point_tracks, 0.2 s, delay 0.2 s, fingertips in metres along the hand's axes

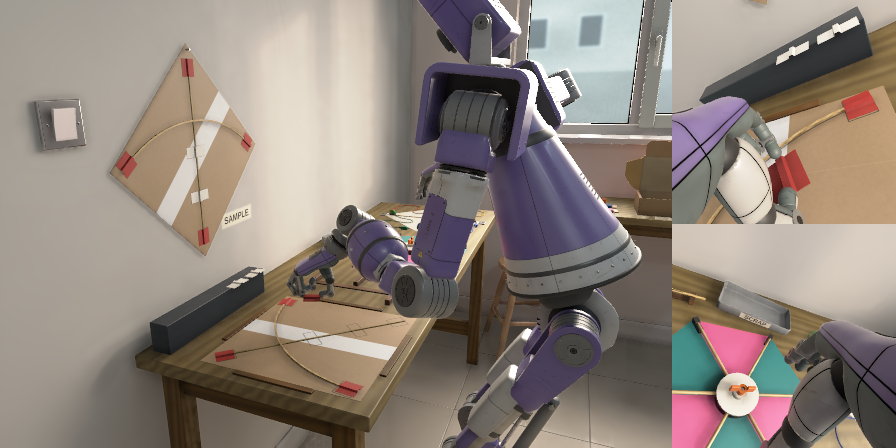R 311 -81 1647, 2 96 27, -58 -21 79, 96, tips 15 -12 123, 21 106 124, 4 106 125, -13 107 122. L -59 181 1226, 0 96 27, 100 1 -2, 21, tips 17 -22 107, 17 -71 108, 7 -44 67, -10 -41 59. Base. Camera 561, -2 -96 -27
0: (431.8, 161.2, 1.615)
1: (444.0, 201.1, 1.601)
2: (418.1, 195.1, 1.693)
3 thumb: (0.015, -0.012, 0.123)
4 index: (0.021, 0.106, 0.124)
5 middle: (0.004, 0.106, 0.125)
6 ring: (-0.013, 0.107, 0.122)
10: (310.1, 250.8, 1.194)
11: (319.1, 297.9, 1.226)
12: (302.3, 297.7, 1.227)
13 thumb: (0.017, -0.022, 0.107)
14 index: (0.017, -0.071, 0.108)
15 middle: (0.007, -0.044, 0.067)
16 ring: (-0.010, -0.041, 0.059)
base: (0.000, 0.000, 0.000)

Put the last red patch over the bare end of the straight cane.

0: (431.8, 161.3, 1.615)
1: (444.0, 201.1, 1.602)
2: (418.0, 195.1, 1.693)
10: (360.1, 258.0, 1.192)
11: (366.8, 304.5, 1.227)
12: (351.9, 305.6, 1.220)
13 thumb: (0.016, -0.024, 0.106)
14 index: (0.018, -0.067, 0.106)
